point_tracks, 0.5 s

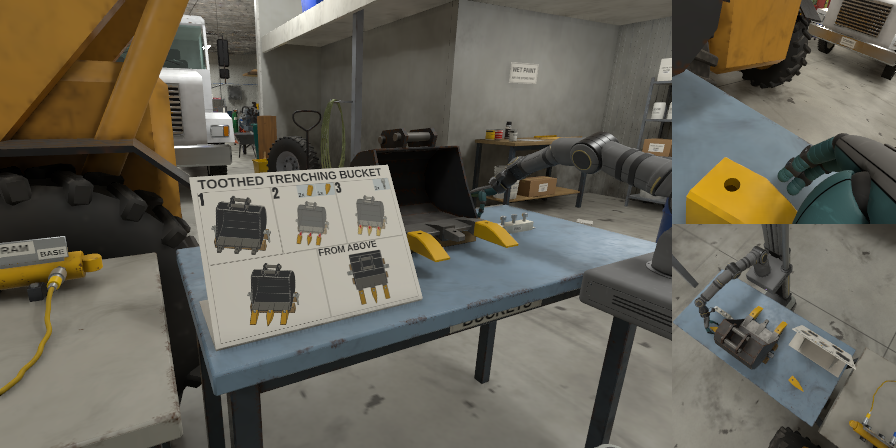R 472 -41 1382, -38 92 -3, -60 -22 77, 60, tips 13 2 105, 18 76 106, 4 74 106. Base. Camera 378, 0 -96 -27
0: (481.4, 180.0, 1.386)
1: (478.9, 213.7, 1.352)
2: (459.3, 209.1, 1.413)
3: (0.013, 0.002, 0.105)
4: (0.018, 0.076, 0.106)
5: (0.004, 0.074, 0.106)
base: (0.000, 0.000, 0.000)

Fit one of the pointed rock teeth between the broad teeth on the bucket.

0: (479.3, 183.6, 1.386)
1: (475.3, 217.1, 1.356)
2: (458.5, 213.0, 1.409)
3: (0.013, 0.006, 0.105)
4: (0.018, 0.072, 0.106)
5: (0.004, 0.065, 0.106)
